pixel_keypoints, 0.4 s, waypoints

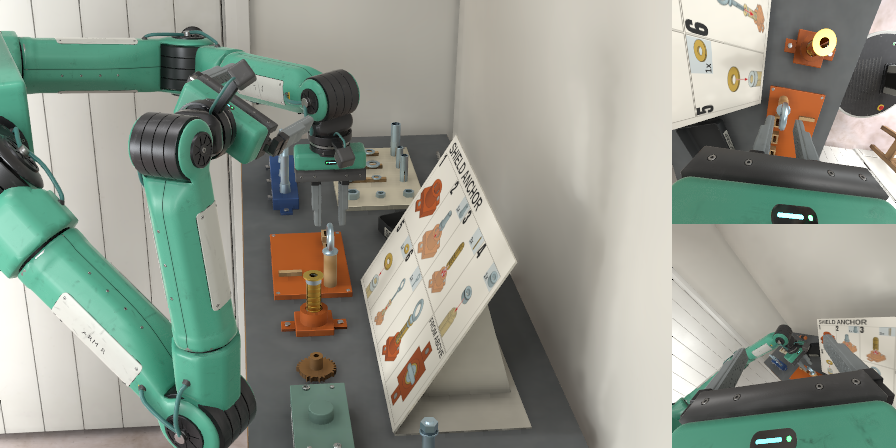R -88 -156 1401, 45 -34 83, 80 57 -20, 110. L -10 -12 1817, 0 89 45, -100 4 -7, 28. Camera 951, 0 -89 -45

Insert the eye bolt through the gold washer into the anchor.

R378351500389271500470355500 L494422510479523510508520510
